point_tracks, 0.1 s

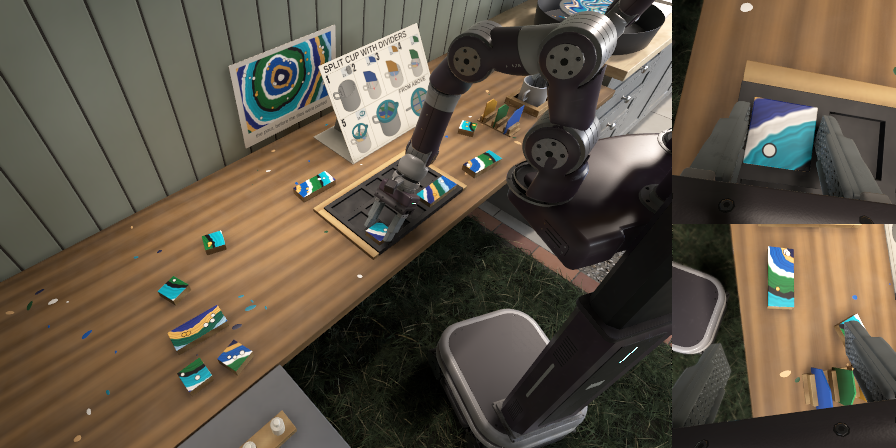R 586 -371 1151, -52 67 53, -67 -71 23, 94. L 110 14 1077, -42 84 35, -67 -54 50, 55. Base. Camera 844, -1 -67 -74
0: (587.6, 47.5, 1.087)
1: (567.2, 100.1, 1.137)
2: (534.3, 73.6, 1.164)
10: (400.5, 187.6, 1.035)
11: (367.8, 220.6, 1.096)
12: (389.1, 236.8, 1.058)
base: (0.000, 0.000, 0.000)

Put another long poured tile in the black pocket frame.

0: (587.7, 47.6, 1.087)
1: (567.3, 100.1, 1.137)
2: (534.3, 73.6, 1.164)
10: (401.1, 184.4, 1.026)
11: (366.8, 216.7, 1.090)
12: (391.0, 235.1, 1.047)
